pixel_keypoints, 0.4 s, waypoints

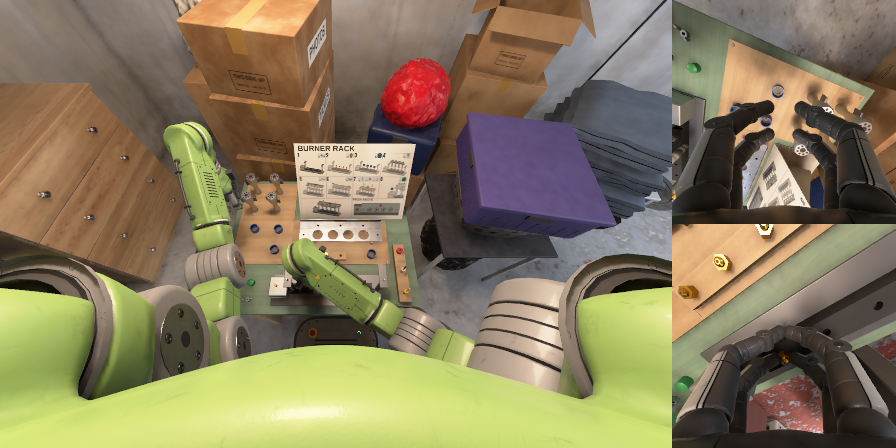R -83 196 759, 0 46 89, 86 45 -24, 0, tips 18 -5 145, 18 7 145, -18 13 146, -18 -12 145. L -341 -74 743, 0 46 89, -34 -83 44, 22, tips 18 19 146, 18 -19 146, -18 -19 146, -18 19 146. Base. Head 0 62. Camera 811, 0 -47 -88

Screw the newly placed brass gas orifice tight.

R474576491476585495477594489t500502499i500495498m500486494r500513494 L380431500396456503398475497t500500500i500500500m500500500r500500500 B500500500
